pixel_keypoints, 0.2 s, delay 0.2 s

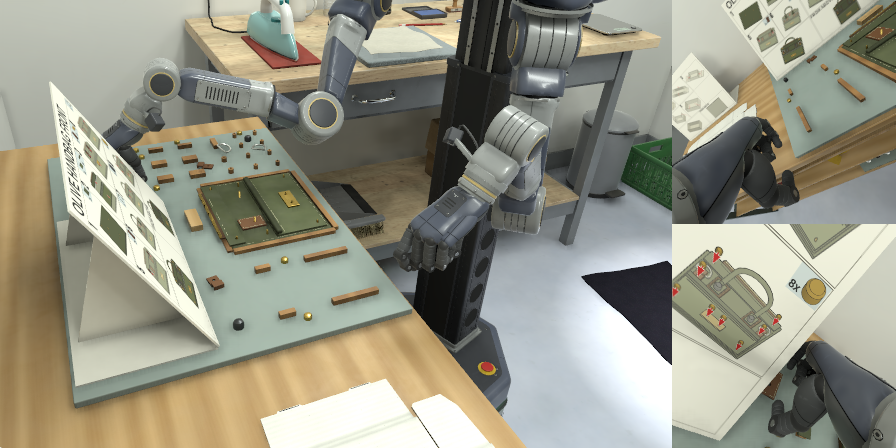R -427 -66 1175, -4 83 55, -94 16 -31, 32, tips 16 14 109, 15 79 110, 6 44 74, -10 40 66, -22 39 59. L 141 67 935, -4 84 55, 88 -23 42, 23, tips 17 -21 106, 17 -73 108, 6 -44 74, -10 -40 66, -21 -39 60. Base. Camera 640, 4 -84 -55

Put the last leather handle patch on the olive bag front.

R269365498290444501268454494t500509498i501492497m500500498r500500499l500500499 L600464500t500500500i500501500m500500500r500500500l500500500 B500500500
